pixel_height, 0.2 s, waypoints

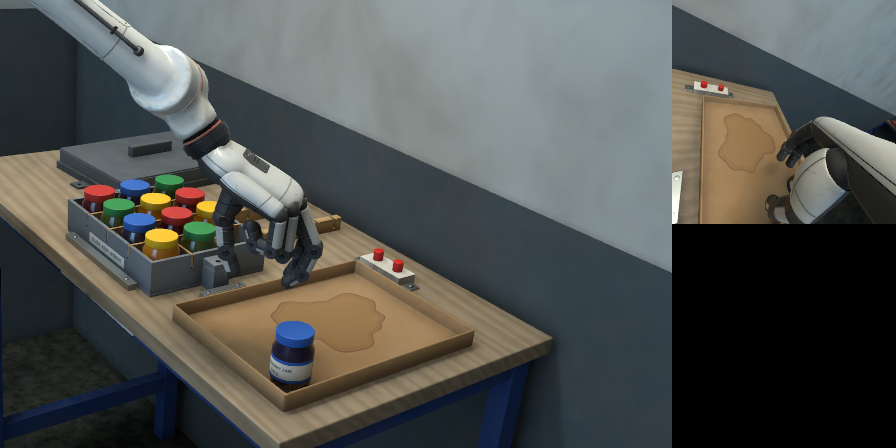R -38 570 1211, 3 100 1, 100 -3 -8, 59, tips 21 27 177, 34 106 178, 9 107 178, -14 57 94, -30 55 85. Base. Camera 690, 4 38 93, 99 -12 0

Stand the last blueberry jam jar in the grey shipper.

R276284120499500499501t500500500i500500500m500500500r500500500l500500499 B500500500
